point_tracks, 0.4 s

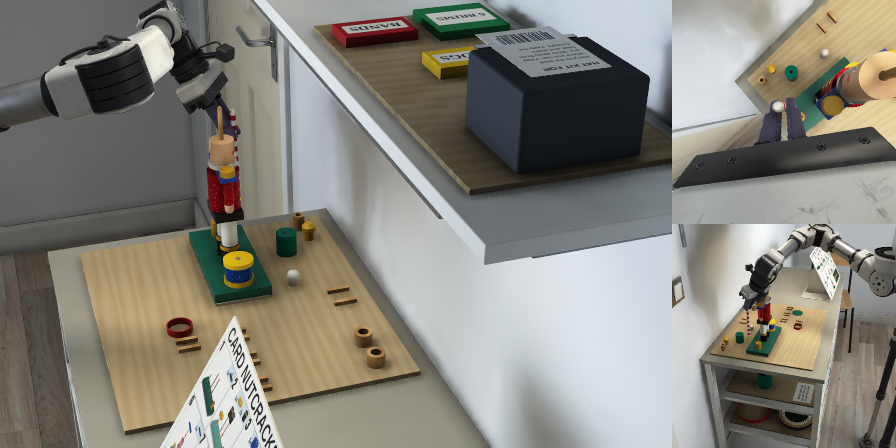R -186 -164 1989, 50 80 33, -20 48 -85, 9. Base. Camera 1044, -1 -88 -48
0: (193.8, 73.7, 1.949)
1: (232.6, 127.5, 2.002)
2: (227.9, 134.2, 1.977)
base: (0.000, 0.000, 0.000)

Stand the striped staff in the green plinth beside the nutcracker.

0: (173.4, 83.3, 1.947)
1: (212.4, 137.5, 1.997)
2: (207.4, 144.0, 1.973)
